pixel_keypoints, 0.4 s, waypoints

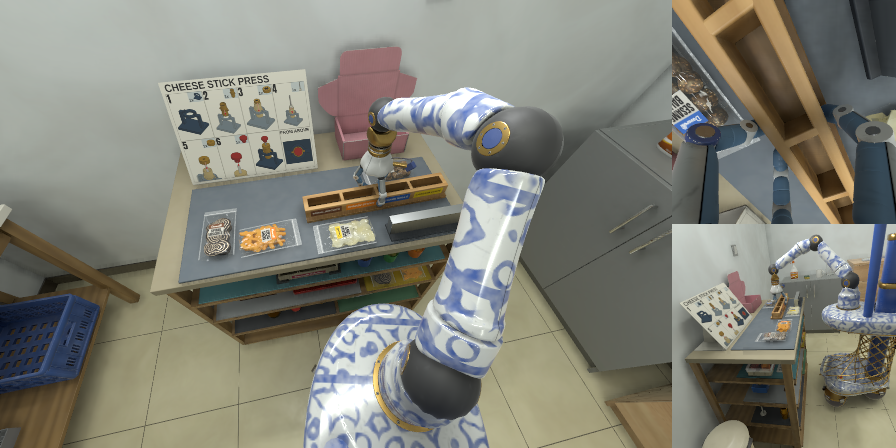R 115 -106 801, 2 57 82, -72 58 -39, 51, tips 0 -27 141, 46 25 147, -21 7 140. Base. Camera 1437, 0 -58 -82

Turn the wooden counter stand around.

R539405508542442503529456511t500502499i462482488m516508495 B500500500
